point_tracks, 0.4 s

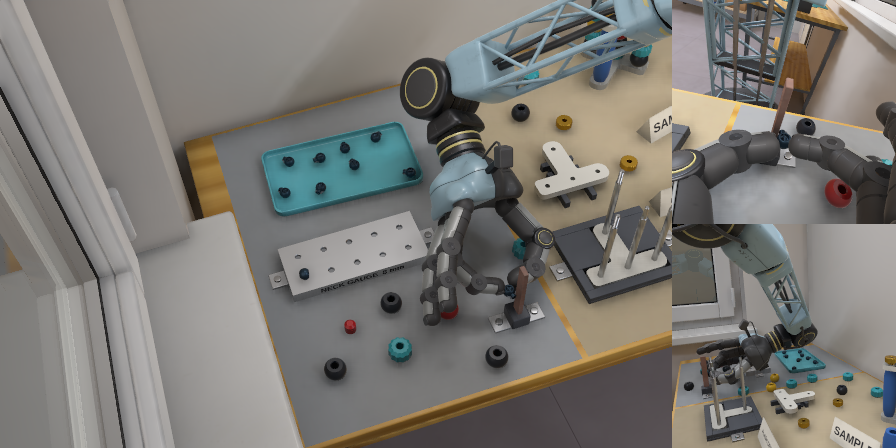R 211 79 1046, 26 92 -30, -94 18 -28, 7, tips 0 -16 158, 30 95 176, 0 14 161, -30 95 176. Base. Camera 1715, -8 -62 -78
0: (476.5, 198.4, 1.083)
1: (516.8, 284.9, 1.050)
2: (497.2, 289.2, 1.043)
3: (0.000, -0.016, 0.158)
4: (0.030, 0.095, 0.176)
5: (0.000, 0.014, 0.161)
6: (-0.030, 0.095, 0.176)
base: (0.000, 0.000, 0.000)

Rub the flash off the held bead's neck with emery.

0: (476.0, 187.3, 1.068)
1: (514.3, 275.3, 1.034)
2: (499.7, 278.5, 1.029)
3: (0.000, -0.007, 0.152)
4: (0.030, 0.096, 0.176)
5: (0.000, -0.003, 0.151)
